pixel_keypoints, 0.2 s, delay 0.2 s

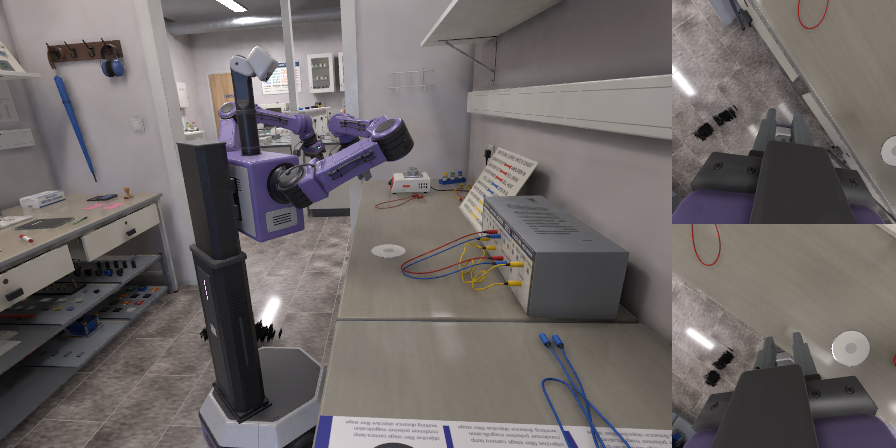R 105 -178 1374, 39 76 53, 62 21 -76, 26. L -56 -233 1570, 38 76 52, 62 21 -76, 24. Base. Camera 486, -6 -95 -31

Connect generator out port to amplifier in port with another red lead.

R515385500 L474380500 B602508600
